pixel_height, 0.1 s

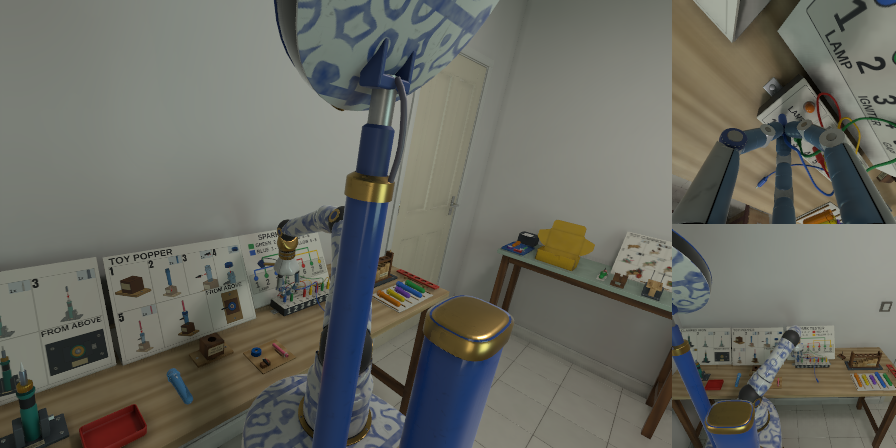R -110 629 1154, 4 99 10, 42 -10 90, 3, tips 0 -10 146, 9 5 146, -8 4 146. Base. Camera 711, 4 29 96, 99 -13 0

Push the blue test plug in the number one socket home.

R284292079500500500497t500512494i485491490m516491490 B500500500
